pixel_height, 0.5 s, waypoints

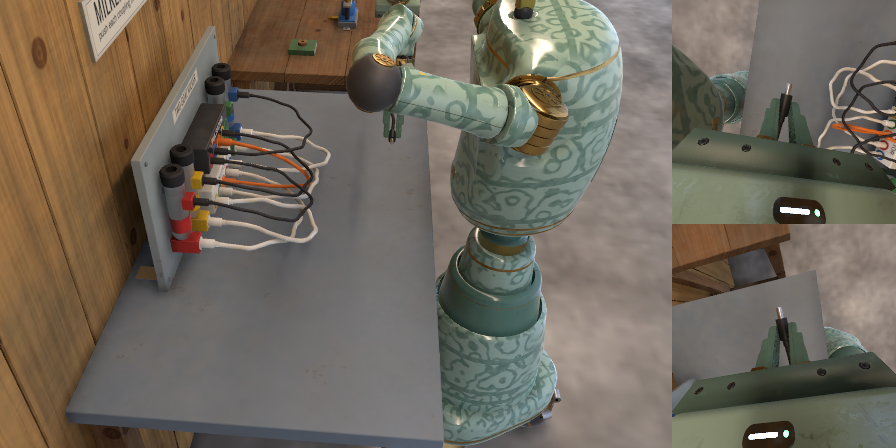R 167 719 1681, 2 93 36, 100 0 -7, 14. L 128 720 1182, -3 93 -36, -100 0 8, 14. Base. Camera 983, 1 64 77, 100 -1 0

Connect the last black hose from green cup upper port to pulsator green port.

R394032265500500500486 L392131263500500500486 B519484502
